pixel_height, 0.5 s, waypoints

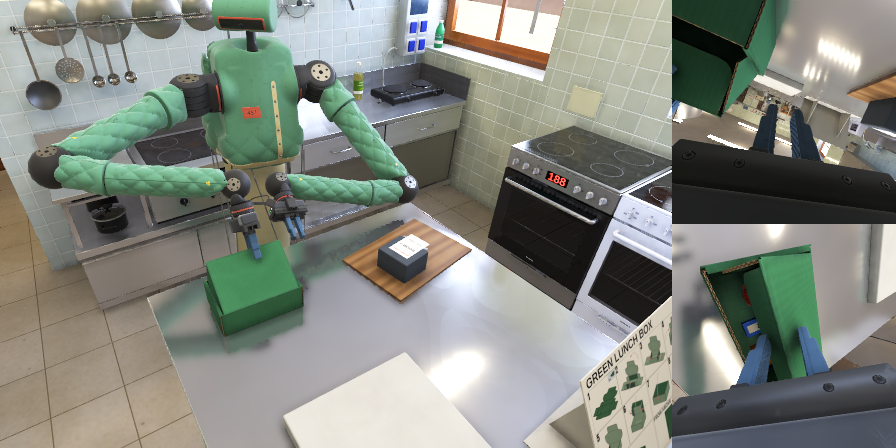R -226 788 985, 26 85 -46, 42 -53 -74, 34. L -112 803 1104, 36 38 -85, 87 18 46, 17. Base. Camera 938, 1 57 82, 100 -1 0

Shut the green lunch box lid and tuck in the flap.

R253260113489500494517 L328228149533545474518 B500500500
